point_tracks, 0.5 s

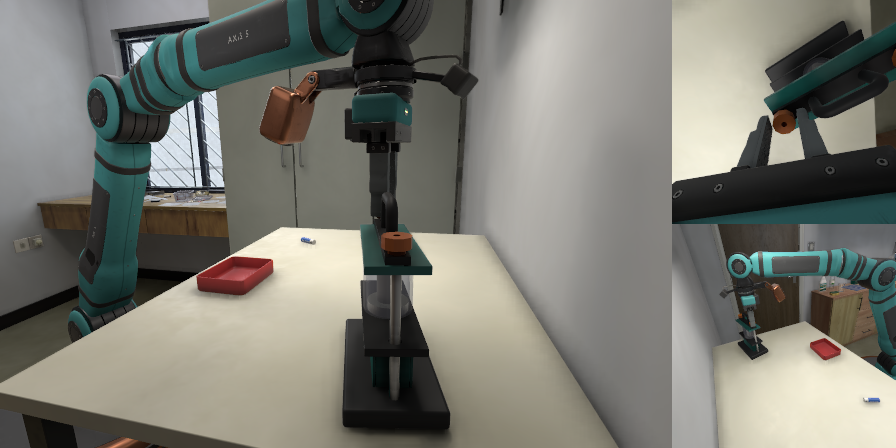R 58 -25 424, 2 98 21, -35 21 -91, 31. Camera 1090, -2 -98 -22
0: (384.1, 99.8, 0.398)
1: (387.1, 199.9, 0.447)
2: (377.9, 206.3, 0.400)

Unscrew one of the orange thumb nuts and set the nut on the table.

0: (383.8, 100.0, 0.399)
1: (385.5, 200.8, 0.441)
2: (379.3, 205.3, 0.408)
